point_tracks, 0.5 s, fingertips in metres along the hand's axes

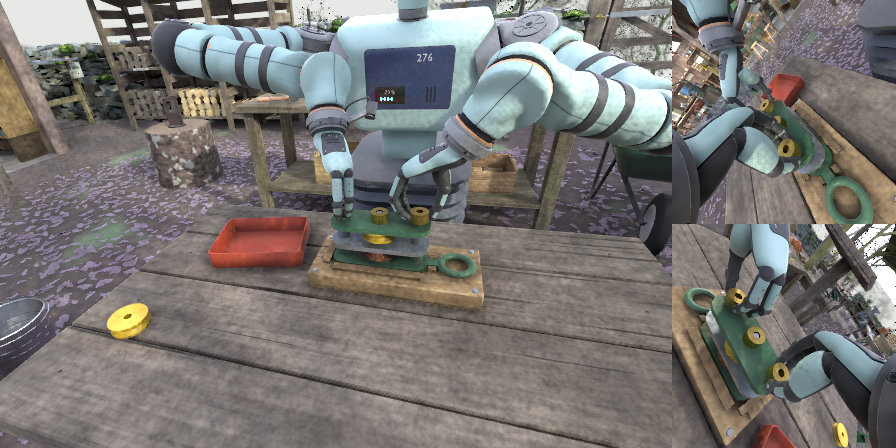R 11 -28 546, 6 86 51, 8 50 -86, 21, tips 14 23 104, 18 57 105, 3 57 105. L 127 -17 513, 8 86 50, 95 8 -29, 21, tips 13 -24 104, 18 -56 105, 4 -57 105. Base. Camera 377, -7 -86 -50
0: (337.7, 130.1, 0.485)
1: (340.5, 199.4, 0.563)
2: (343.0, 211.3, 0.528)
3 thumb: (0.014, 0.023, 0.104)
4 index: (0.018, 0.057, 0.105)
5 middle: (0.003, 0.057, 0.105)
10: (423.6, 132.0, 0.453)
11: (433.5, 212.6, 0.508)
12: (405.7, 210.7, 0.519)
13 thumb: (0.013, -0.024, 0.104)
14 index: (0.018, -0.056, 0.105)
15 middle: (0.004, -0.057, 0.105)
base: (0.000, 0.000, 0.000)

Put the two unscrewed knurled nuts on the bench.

0: (337.0, 130.1, 0.485)
1: (333.5, 204.2, 0.550)
2: (348.2, 206.5, 0.541)
3 thumb: (0.015, 0.046, 0.095)
4 index: (0.017, 0.040, 0.099)
5 middle: (0.004, 0.049, 0.102)
10: (423.5, 131.6, 0.452)
11: (423.2, 208.0, 0.520)
12: (413.8, 214.4, 0.506)
13 thumb: (0.015, -0.047, 0.095)
14 index: (0.017, -0.041, 0.099)
15 middle: (0.004, -0.050, 0.102)
